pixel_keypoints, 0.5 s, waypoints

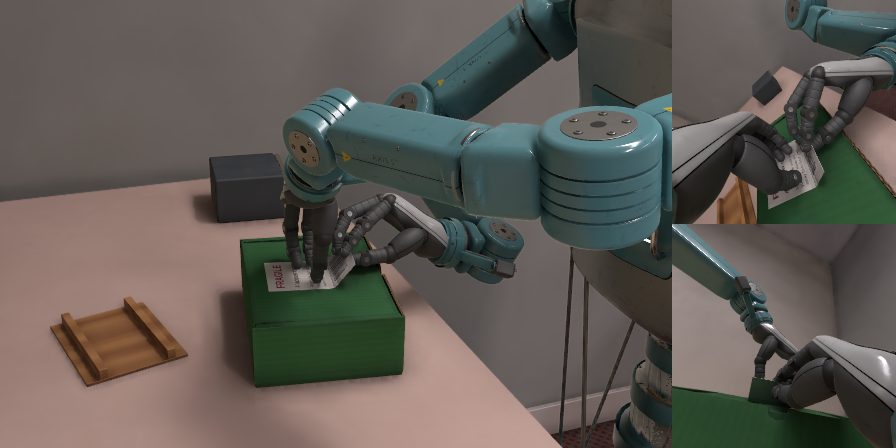R 14 35 1007, -78 47 -41, -45 -88 -16, 0, tips 14 40 124, 21 51 125, 4 55 123. L -30 47 1001, 0 92 39, 33 37 -87, 25, tips 15 -27 124, 21 -67 125, 4 -67 125. Base. Camera 525, 0 -92 -39

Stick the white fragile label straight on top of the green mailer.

R594465500525547500516520499t500495500i500503500m500505500 L473421502479574503469552499t500499500i500499500m500500500 B500500500
